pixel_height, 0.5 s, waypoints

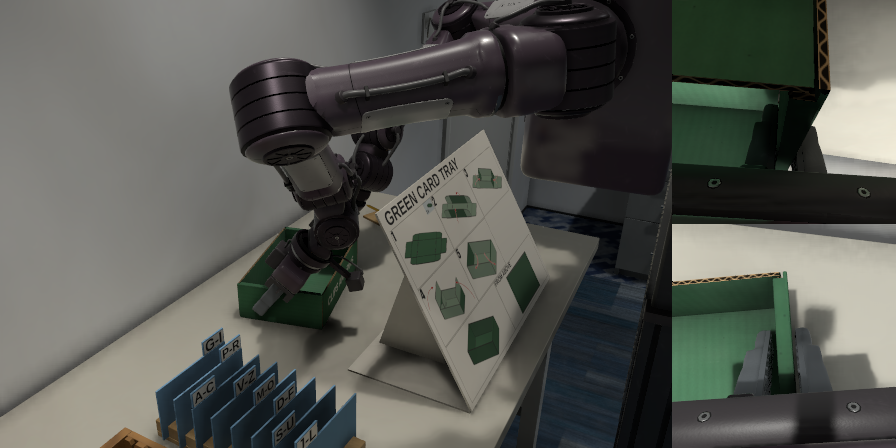R -64 583 1148, -58 80 16, 28 1 96, 17. L -125 583 938, -59 79 17, -27 0 -96, 10. Base. Camera 614, 0 42 91, 100 1 0

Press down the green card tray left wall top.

R305245032501500502500 L263303032500500502497 B500500500
